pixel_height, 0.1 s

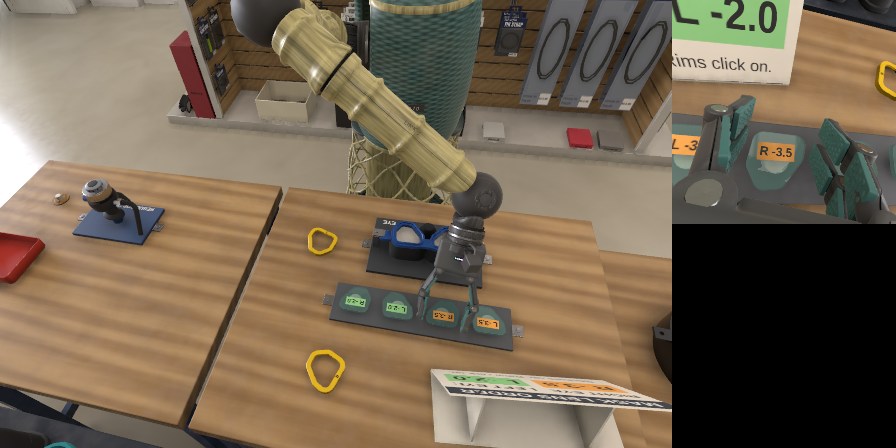R 163 703 369, -25 76 -60, -93 0 38, 69. Camera 758, -5 76 65, 100 6 0

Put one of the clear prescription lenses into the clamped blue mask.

R443314053
